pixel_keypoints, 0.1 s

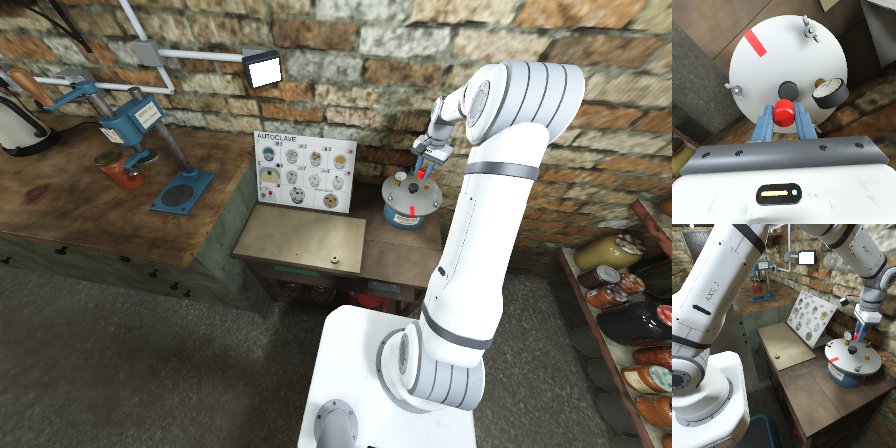R 307 -181 799, 0 58 81, -76 -53 38, 27. Camera 789, 0 -58 -82

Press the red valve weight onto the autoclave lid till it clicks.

R605383541595427543591424530
